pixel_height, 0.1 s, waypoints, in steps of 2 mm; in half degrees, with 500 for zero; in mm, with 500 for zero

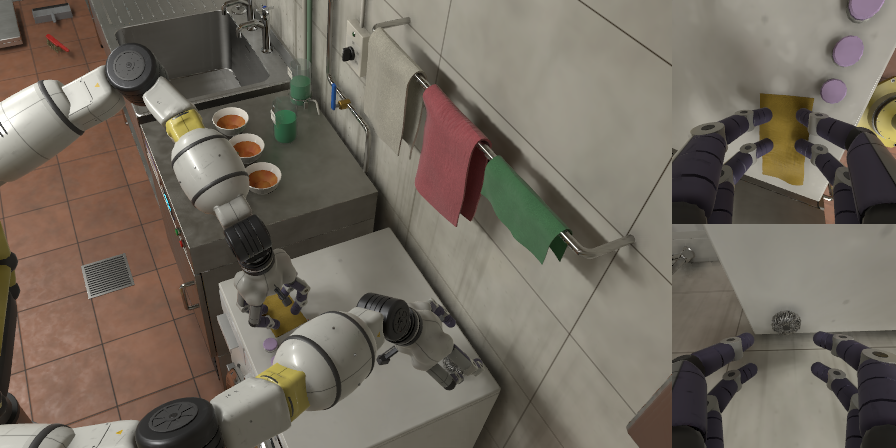R 331 1292 786, 59 77 25, -39 0 92, 98, tips 29 -62 235, 29 62 235, -29 61 235, -29 -62 235. L -101 1378 954, 17 98 12, -79 21 -58, 38, tips 29 32 235, 29 -32 235, -29 -31 235, -29 32 235. Camera 2262, 3 74 68, 100 -4 0

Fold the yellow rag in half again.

R452348485501500500500t500501500i500501500m500500500r500500500 L276298454494502508499t500500500i500500500m500500500r500499500
